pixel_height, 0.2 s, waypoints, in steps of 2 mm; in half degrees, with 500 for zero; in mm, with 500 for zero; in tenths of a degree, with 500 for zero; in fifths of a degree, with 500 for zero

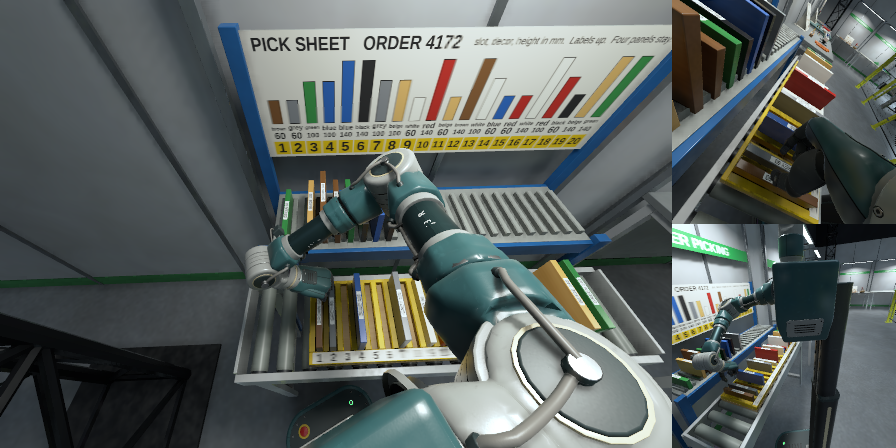R -49 652 285, 1 99 13, 100 -2 3, 14, tips 15 26 124, 15 68 125, 6 44 74, -10 40 66, -21 40 59. Base. Head -26 52. Camera 1578, 0 79 61, 100 0 0

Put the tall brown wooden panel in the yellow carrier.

R318266484499500501500t500500500i500500500m500499499r500500499l500499500 B500500500 E501499
